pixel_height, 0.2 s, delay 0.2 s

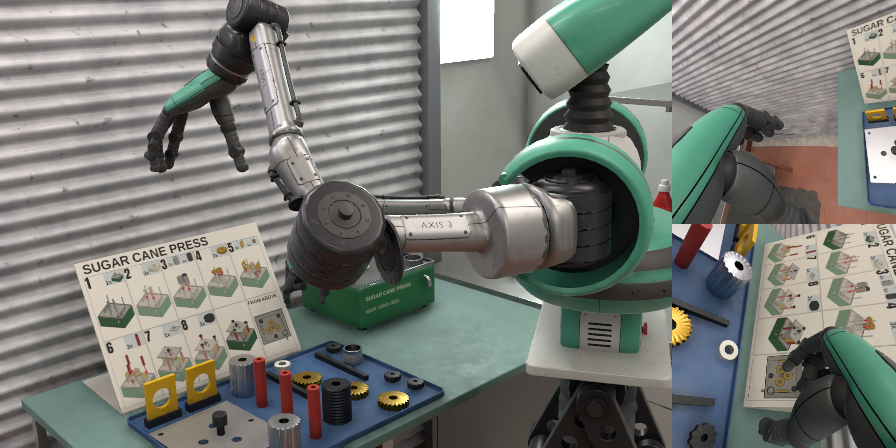R -89 608 1625, -7 98 19, -95 -1 -30, 36, tips 15 12 125, 15 82 126, 6 44 74, -10 40 66, -21 39 59. L -194 213 1127, 0 100 0, 95 0 -33, 96, tips 15 12 123, 21 -106 124, 4 -106 125, -13 -107 122, -28 -104 102. Base. Camera 739, -1 26 96, 100 4 0

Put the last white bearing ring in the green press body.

R281338066506473502489t500508500i500491500m500500500r500500500l500500500 L202162526500500500500 B500500500
